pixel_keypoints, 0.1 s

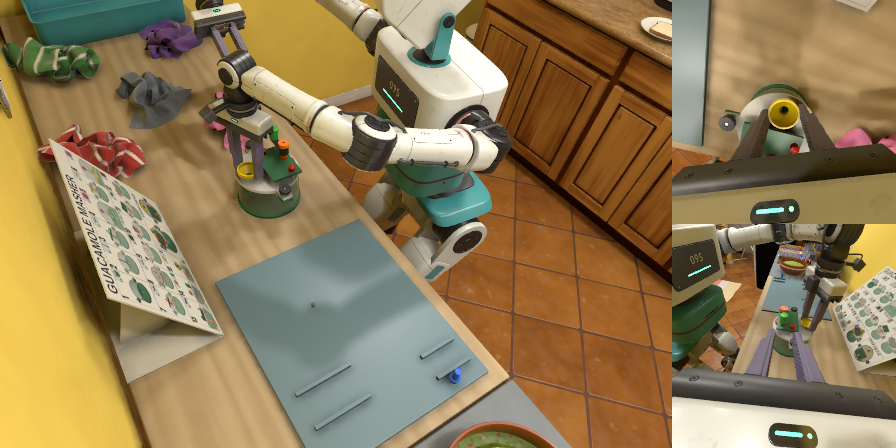R -233 -388 1188, 45 88 -17, -85 36 -38, 30. L -206 -132 1132, -5 65 75, -83 -45 33, 50. Base. Camera 893, 6 -66 -75

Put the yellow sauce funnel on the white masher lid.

R385206500415261500396268500 L407354500399404502426426498 B500500500
